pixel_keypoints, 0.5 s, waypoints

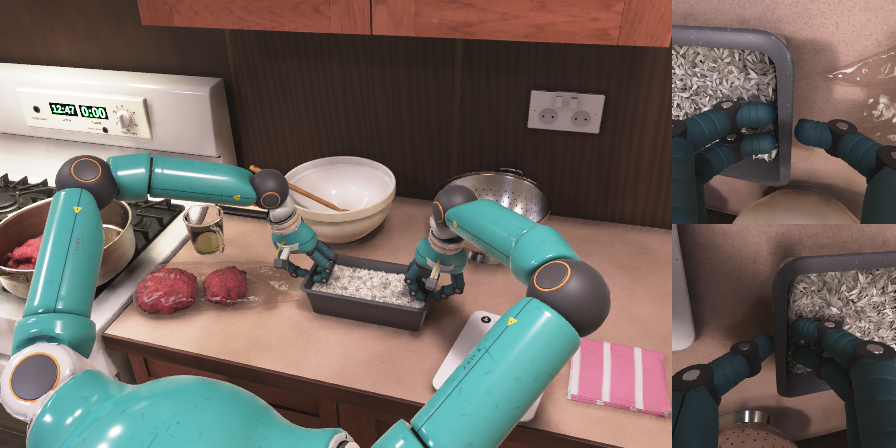R 175 127 1201, -6 65 75, -95 -27 15, 11, tips 0 -15 145, 12 14 147, -12 13 147. L -43 106 1285, 32 71 62, -89 1 45, 12, tips 0 16 129, 12 -14 130, -12 -13 131. Camera 836, -6 -84 -54

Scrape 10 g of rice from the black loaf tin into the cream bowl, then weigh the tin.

R605540500598602501588597499t500507498i500492499m500490499 L456515500472577499483578502t500494500i500504500m500504500
